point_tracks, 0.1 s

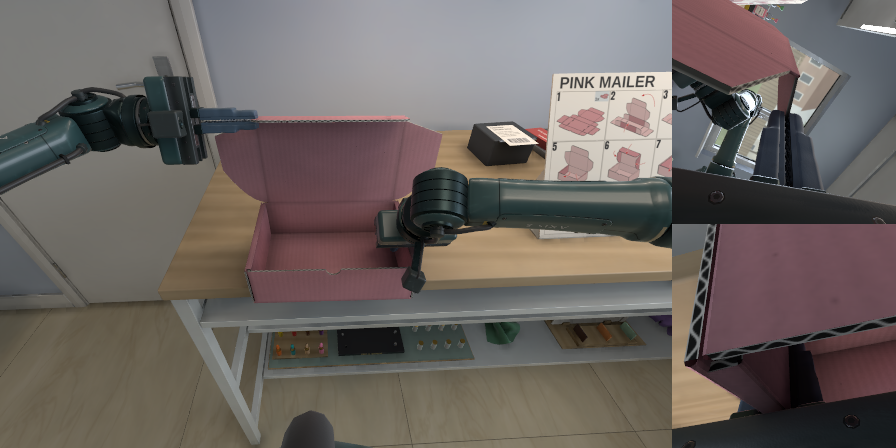R 114 37 562, -3 31 95, -100 3 -4, 9. L -121 -144 433, 100 -3 3, -2 -91 -41, 2. Base. Head -4 40. Camera 418, 0 -77 -64
0: (417.0, 223.0, 0.448)
1: (406.6, 243.3, 0.563)
2: (390.6, 243.8, 0.562)
10: (159.8, 120.8, 0.430)
11: (246.5, 110.4, 0.429)
12: (248.6, 127.0, 0.438)
base: (0.000, 0.000, 0.000)
head: (-0.071, 0.699)

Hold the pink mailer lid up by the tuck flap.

0: (416.6, 224.2, 0.449)
1: (403.5, 244.1, 0.564)
2: (392.5, 244.5, 0.563)
10: (163.7, 134.4, 0.440)
11: (248.3, 126.1, 0.437)
12: (251.2, 138.1, 0.452)
